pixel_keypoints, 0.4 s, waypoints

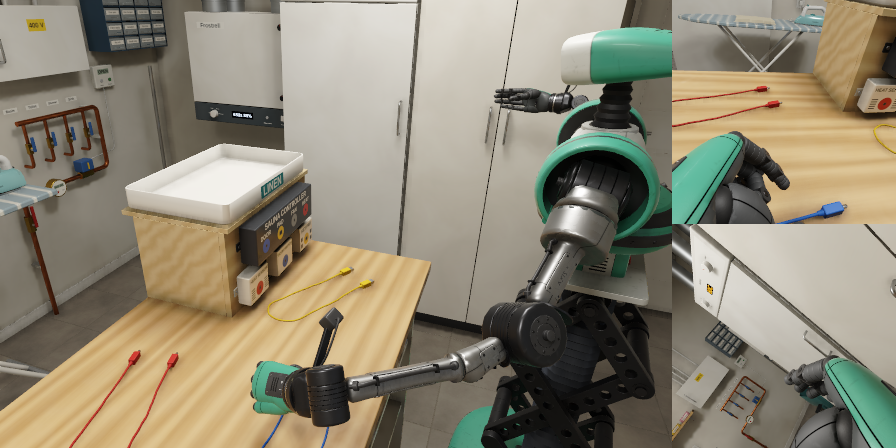R 549 -415 1506, -100 3 -5, -6 -41 91, 96, tips 15 -12 123, 21 106 124, 4 106 125, -13 107 122, -28 104 102. L -81 270 801, 14 40 91, 97 12 -20, 20, tips 15 -22 125, 15 -71 126, 6 -43 75, -10 -41 67, -22 -39 60. Base. Camera 1540, 1 -90 -43

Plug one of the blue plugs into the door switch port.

R703307500 L444704605469720592451714590t500500500i499500500m500500500l500500500
